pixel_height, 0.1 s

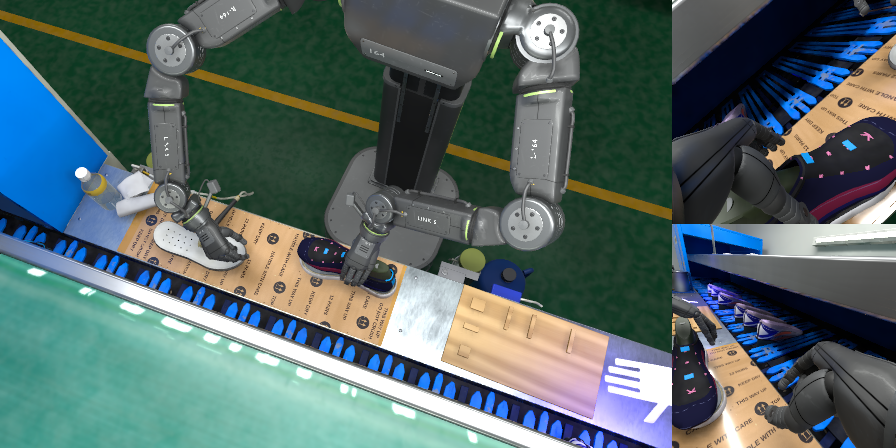R -234 1101 364, 57 82 5, 23 -10 -97, 12, tips 13 22 105, 13 57 105, 6 36 62, -8 33 55, -18 32 50. L 16 1147 348, -9 99 7, 44 -3 90, 81, tips 12 9 104, 18 -86 105, 3 -88 105, -11 -88 102, -24 -86 86. Base. Camera 1252, -2 93 36, 100 2 0

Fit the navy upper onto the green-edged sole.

R243248151500500500501t500500500i500500500m500500500r500500500l500500500 L352253147501496503500t500502499i500497499m500498500r500498500l500498499 B500500500
